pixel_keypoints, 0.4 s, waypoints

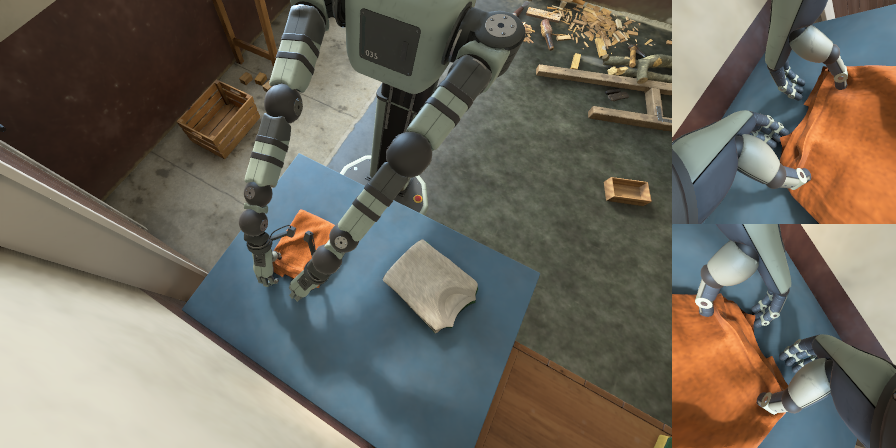R -174 131 927, 20 23 95, -16 97 -20, 53, tips 13 7 104, 18 72 105, 3 74 105, -11 72 102. L -87 165 909, 9 17 98, 76 -64 4, 53, tips 13 -7 104, 17 -72 105, 3 -74 105, -10 -72 102. Base. Camera 1748, -5 -37 -93

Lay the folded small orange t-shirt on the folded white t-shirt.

R424557505444546503441576509t500506500i500493501m500493500r500495500 L460584505474578503469585506t503459489i500528495m500520498r500512500
